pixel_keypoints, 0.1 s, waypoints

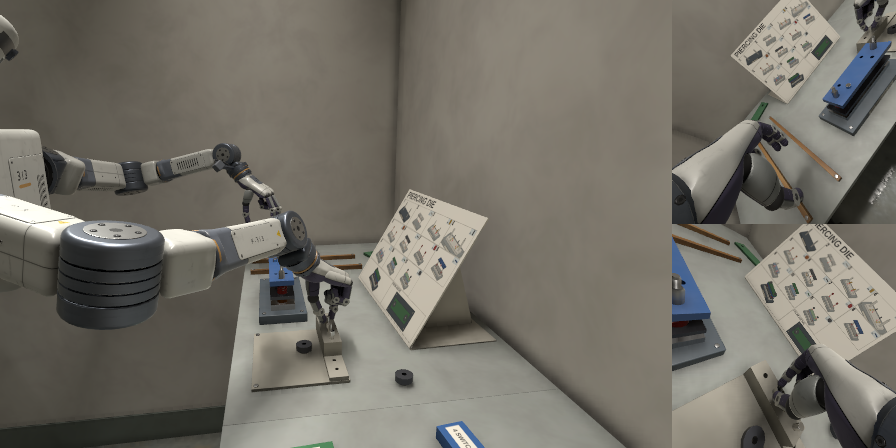R -17 185 850, 4 97 25, 77 -18 61, 0, tips 15 36 124, 16 57 125, 6 44 67, -9 40 59, -21 40 53. L -232 -13 1278, 0 98 21, -98 -4 18, 65, tips 15 -7 124, 23 -86 126, 7 -86 125, -10 -40 66, -21 -39 59. Base. Camera 1209, 0 -98 -22

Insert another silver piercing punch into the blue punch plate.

R487521493485608491494603496t501507498i501493498m500500498r500501499l500500499 L422434499409491500438493499t500501500i500500500m500500500r500500500l501500499 B500500500
